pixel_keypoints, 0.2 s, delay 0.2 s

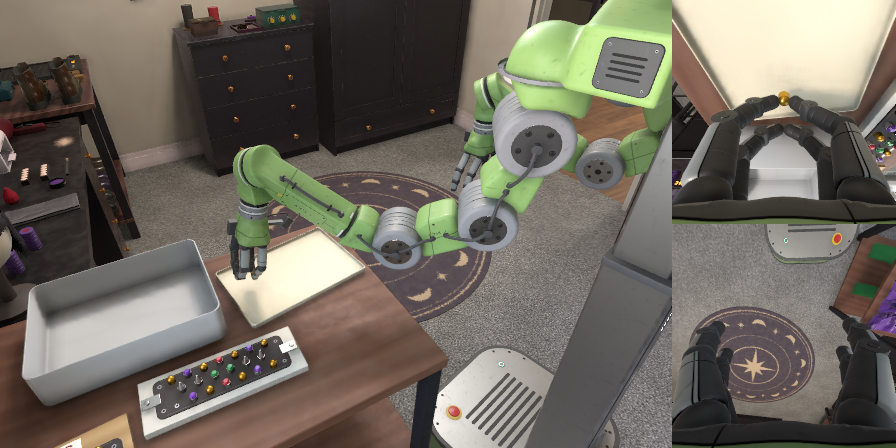R 395 -125 1235, 4 81 59, -76 41 -51, 126, tips 18 -74 147, 18 74 147, -18 74 147, -18 -74 147. L -199 105 965, -20 85 48, 43 52 -74, 9, tips 18 12 146, 18 -13 146, -18 -7 145, -18 8 145. Base. Camera 705, -4 -81 -59

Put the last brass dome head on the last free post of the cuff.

R644375499652419500622447500 L417541409412619417410609412t500494498i500509497m500504499r500496499 B500500500
